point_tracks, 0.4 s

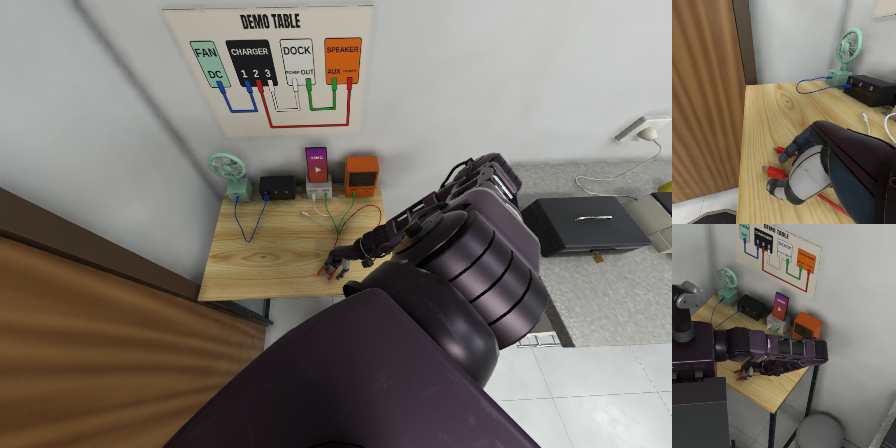R -8 154 693, -29 86 42, -86 -43 29, 13, tips 12 21 104, 13 57 106, 6 37 63, -8 34 56, -18 33 50. Base. Head -42 60. Camera 1559, 0 -49 -87
0: (344.3, 240.5, 0.643)
1: (336.8, 275.3, 0.688)
2: (327.8, 270.0, 0.698)
3: (0.012, 0.021, 0.104)
4: (0.013, 0.057, 0.106)
5: (0.006, 0.037, 0.063)
6: (-0.008, 0.034, 0.056)
7: (-0.018, 0.033, 0.050)
base: (0.000, 0.000, 0.000)
head: (-0.741, 1.052)

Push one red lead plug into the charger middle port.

0: (343.0, 240.3, 0.653)
1: (335.9, 274.6, 0.699)
2: (327.0, 269.6, 0.708)
4: (0.012, 0.057, 0.106)
5: (0.005, 0.037, 0.063)
6: (-0.008, 0.033, 0.055)
7: (-0.018, 0.032, 0.050)
head: (-0.739, 1.051)
